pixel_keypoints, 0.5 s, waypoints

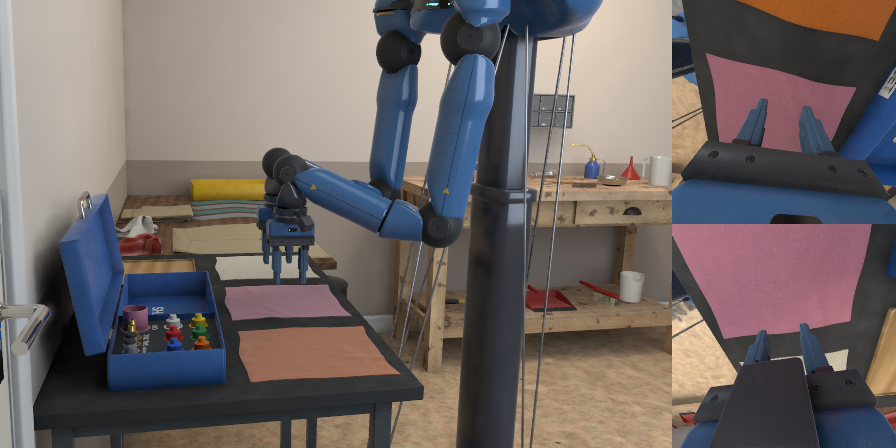R -139 80 1638, -2 98 18, -97 2 -23, 43. L -98 114 1465, -3 98 18, -97 2 -24, 44. Base. Camera 455, 3 -98 -18

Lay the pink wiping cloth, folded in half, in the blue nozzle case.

R442514509455587509429588509 L455540510 B500500500
